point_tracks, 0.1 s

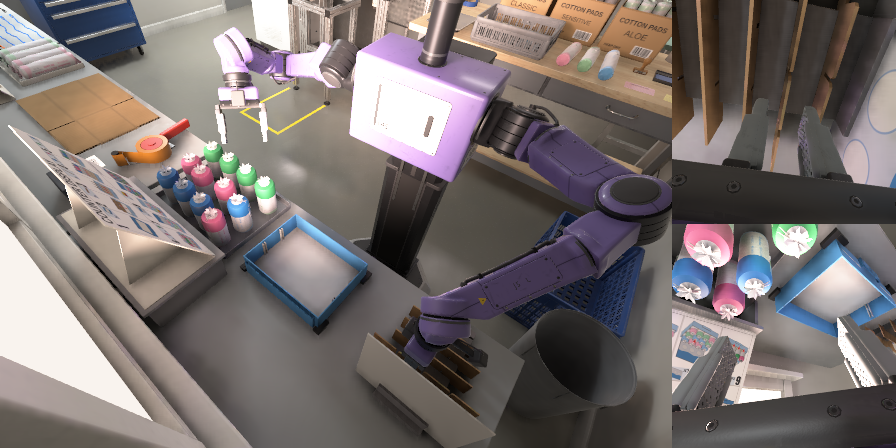R -241 -228 861, 4 94 33, 99 -9 14, 94. L 171 284 700, -5 63 77, -65 57 -51, 30. Base. Camera 808, 5 -63 -77
0: (237.7, 87.7, 0.822)
1: (221.8, 137.9, 0.854)
2: (265.9, 135.5, 0.869)
10: (429.5, 334.5, 0.608)
11: (408.1, 364.3, 0.688)
12: (420.3, 346.3, 0.713)
base: (0.000, 0.000, 0.000)

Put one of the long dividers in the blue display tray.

0: (237.7, 87.8, 0.822)
1: (221.7, 138.0, 0.853)
2: (265.9, 135.6, 0.869)
10: (424.3, 339.9, 0.631)
11: (404.3, 368.1, 0.711)
12: (416.0, 350.4, 0.736)
